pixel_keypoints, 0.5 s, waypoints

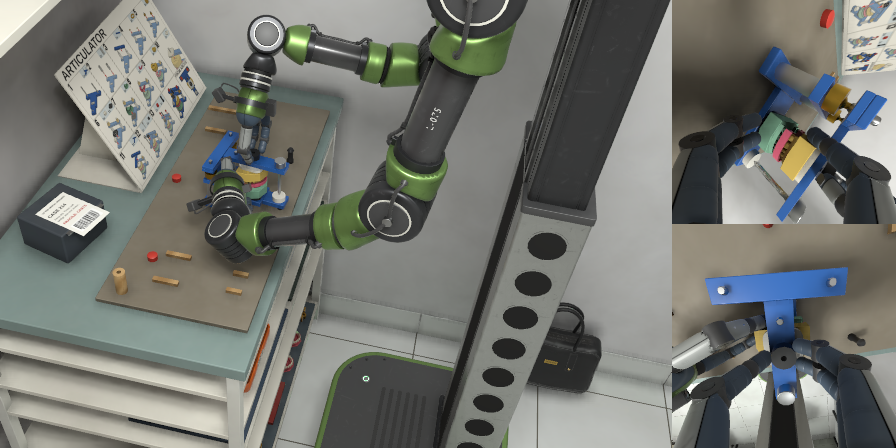R -169 -148 1538, -7 72 69, 28 -65 71, 23, tips 0 -22 145, 12 18 146, -12 19 146. L -202 -75 1552, 0 -14 99, -26 -96 -13, 50, tips 0 34 145, 12 -33 146, -12 -33 146. Base. Camera 1947, 8 -73 -68

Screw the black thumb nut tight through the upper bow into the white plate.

R418317500417395503416385495t500510497i500492498m500492498 L393452500397417500407470500t500500500i500500500m500501500 B500500500
